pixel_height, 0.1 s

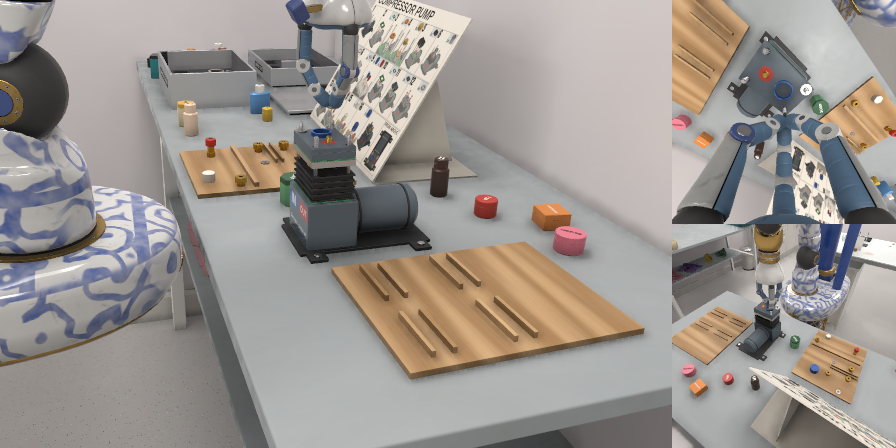R 3 216 916, 0 100 0, -51 0 86, 0, tips 0 -6 147, 7 5 147, -8 5 148. Base. Camera 406, 1 40 92, 100 -3 0

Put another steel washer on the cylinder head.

R331098184500500500499t500511494i487492492m513492492 B500500500
